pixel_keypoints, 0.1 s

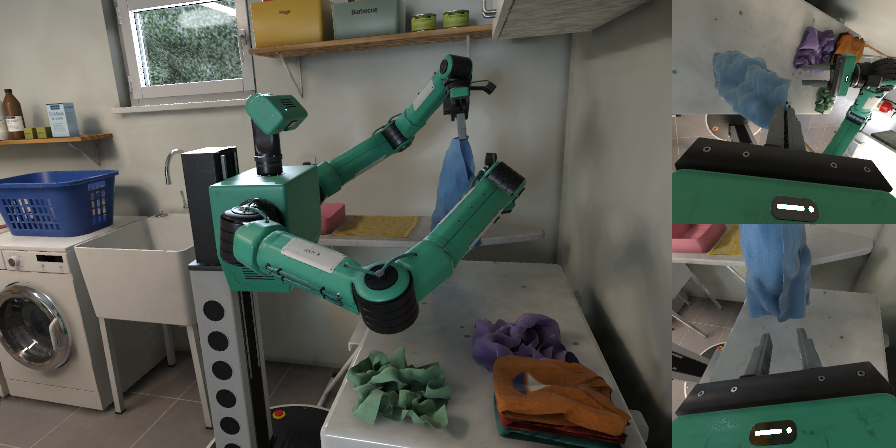R 350 -17 1149, 3 33 95, 99 -12 1, 33. L 349 -241 1267, 3 97 -22, -22 -21 -95, 2. Base. Camera 551, -6 -96 -26

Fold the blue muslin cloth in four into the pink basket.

R645474512623495515645492511 L621309500625365497624372503 B500500500
